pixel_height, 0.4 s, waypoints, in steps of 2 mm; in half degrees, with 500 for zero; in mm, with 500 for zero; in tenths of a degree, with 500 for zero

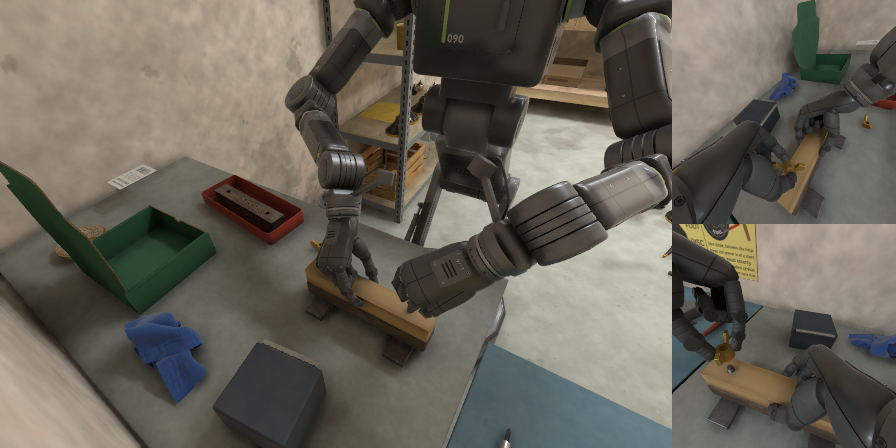R 15 482 376, 41 87 -28, -57 0 -82, 23, tips 16 20 125, 16 71 126, 6 45 63, -10 43 56, -22 42 51. L 85 417 328, -13 91 40, 95 0 30, 7, tips 15 -30 124, 16 -59 126, 7 -45 63, -10 -43 56, -22 -42 51. Base. Camera 1354, -5 65 76, 100 8 0

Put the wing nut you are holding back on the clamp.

R363291434501500500485t502522495i502478494m500500500r500499500l501500501 L410295460499500500493t501487496i502513495m500501500r500500500l501500500 B500500500
